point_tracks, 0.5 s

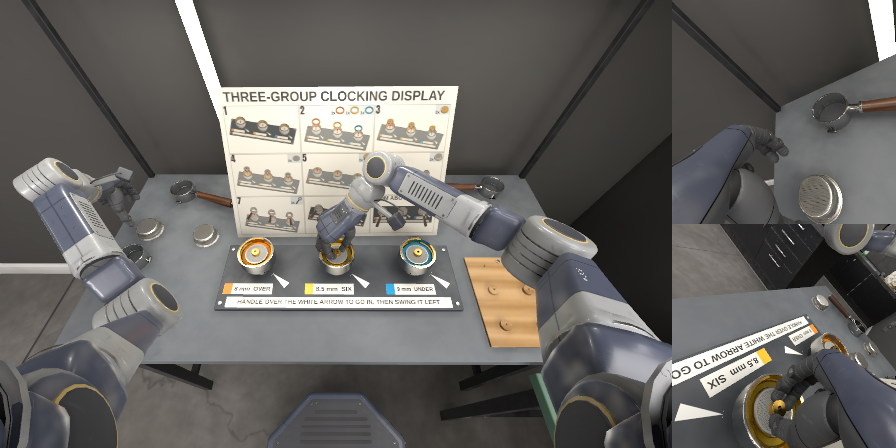R 2 64 693, 1 60 80, -90 35 -25, 10, tips 15 33 124, 24 59 125, 6 58 125, -10 40 62, -21 40 56. L -534 -40 739, 0 60 80, 34 75 -56, 75, tips 15 -2 124, 24 -92 125, 6 -92 125, -10 -40 66, -21 -40 59. Base. Head 0 53. Camera 659, 0 -60 -80
0: (335.4, 219.6, 0.597)
1: (341.4, 247.1, 0.697)
2: (330.2, 251.7, 0.690)
3: (0.015, 0.033, 0.124)
4: (0.024, 0.059, 0.125)
5: (0.006, 0.058, 0.125)
6: (-0.010, 0.040, 0.062)
7: (-0.021, 0.040, 0.056)
10: (99.2, 173.9, 0.642)
11: (128.7, 221.5, 0.712)
12: (131.3, 195.1, 0.765)
13: (0.015, -0.002, 0.124)
14: (0.024, -0.092, 0.125)
15: (0.006, -0.092, 0.125)
16: (-0.010, -0.040, 0.066)
17: (-0.021, -0.040, 0.059)
base: (0.000, 0.000, 0.000)
head: (0.000, 0.925)

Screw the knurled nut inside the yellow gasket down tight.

0: (336.0, 219.2, 0.597)
1: (339.8, 250.9, 0.690)
2: (332.5, 247.8, 0.696)
3: (0.016, 0.049, 0.118)
4: (0.022, 0.050, 0.123)
5: (0.005, 0.051, 0.122)
6: (-0.010, 0.041, 0.057)
7: (-0.021, 0.041, 0.052)
10: (99.1, 173.8, 0.642)
11: (128.6, 221.4, 0.712)
12: (131.2, 195.1, 0.765)
17: (-0.021, -0.040, 0.060)
